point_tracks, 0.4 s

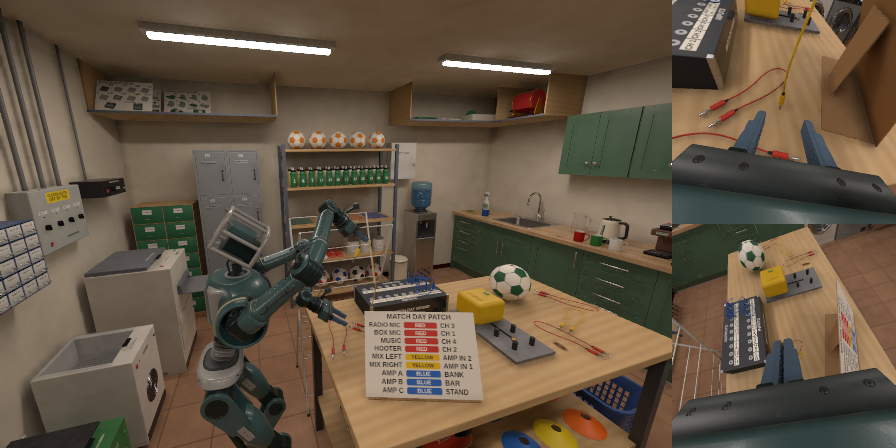R 122 63 1175, 73 59 34, 24 24 -94, 3. L 36 433 1269, 85 50 14, 3 23 -97, 50. Base. Camera 862, -1 -97 -23
0: (343.3, 221.0, 1.134)
1: (363.1, 237.2, 1.186)
2: (365.0, 238.7, 1.164)
10: (320.1, 306.5, 1.252)
11: (343.4, 323.1, 1.235)
12: (342.6, 314.4, 1.303)
base: (0.000, 0.000, 0.000)

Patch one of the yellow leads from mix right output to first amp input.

0: (343.3, 221.0, 1.134)
1: (363.2, 237.2, 1.184)
2: (364.8, 238.6, 1.166)
10: (325.4, 310.3, 1.259)
11: (348.7, 326.6, 1.241)
12: (347.6, 317.9, 1.309)
